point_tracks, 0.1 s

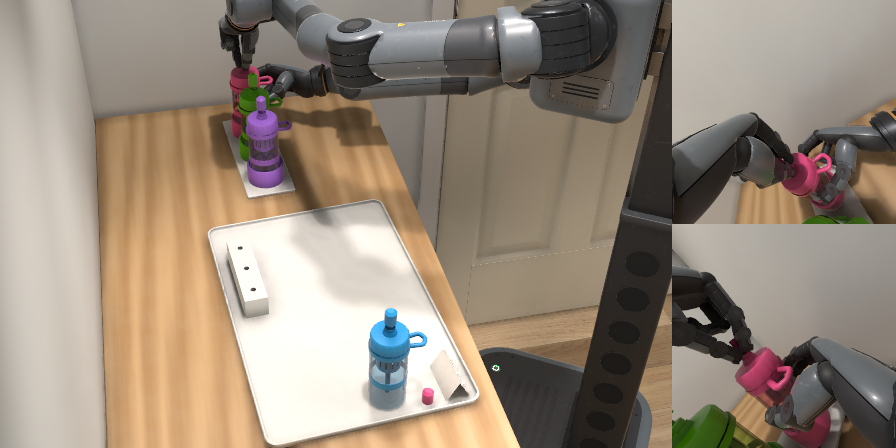R -180 -263 2030, -78 56 -28, -59 -51 62, 50, tips 17 13 124, 26 79 125, 6 79 125, -14 43 57. L -183 -327 1970, -3 74 67, 34 64 -69, 0, tips 16 -39 124, 24 -54 124, 6 -49 123, -13 -41 60. Camera 1183, 0 -77 -64
0: (293.7, 65.7, 2.064)
1: (257.1, 103.1, 2.009)
2: (238.8, 88.4, 2.052)
3: (0.017, 0.013, 0.124)
4: (0.026, 0.079, 0.125)
5: (0.006, 0.079, 0.125)
6: (-0.014, 0.043, 0.057)
10: (241.6, 6.8, 1.889)
11: (245.0, 62.5, 1.963)
12: (242.2, 57.2, 1.977)
13: (0.016, -0.039, 0.124)
14: (0.024, -0.054, 0.124)
15: (0.006, -0.049, 0.123)
16: (-0.013, -0.041, 0.060)

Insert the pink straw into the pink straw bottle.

0: (293.0, 65.6, 2.065)
1: (254.4, 101.4, 2.014)
2: (240.1, 89.9, 2.048)
3: (0.020, 0.042, 0.118)
4: (0.026, 0.063, 0.123)
5: (0.005, 0.061, 0.120)
6: (-0.013, 0.043, 0.057)
10: (240.9, 11.0, 1.894)
11: (245.0, 66.8, 1.967)
12: (242.2, 61.5, 1.981)
13: (0.017, -0.046, 0.122)
14: (0.024, -0.052, 0.124)
15: (0.006, -0.050, 0.123)
